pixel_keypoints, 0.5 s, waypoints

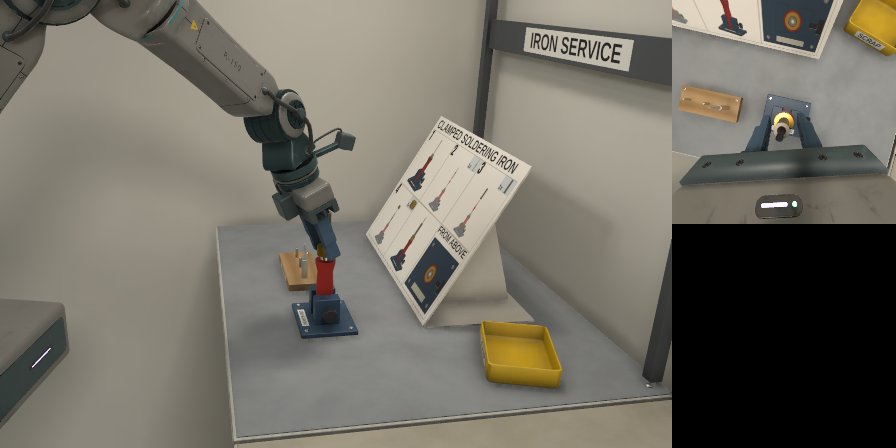R -17 34 1019, 30 82 48, 48 31 -82, 37. Camera 504, 3 -94 -33

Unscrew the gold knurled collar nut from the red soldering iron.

R465421544497522502480538502
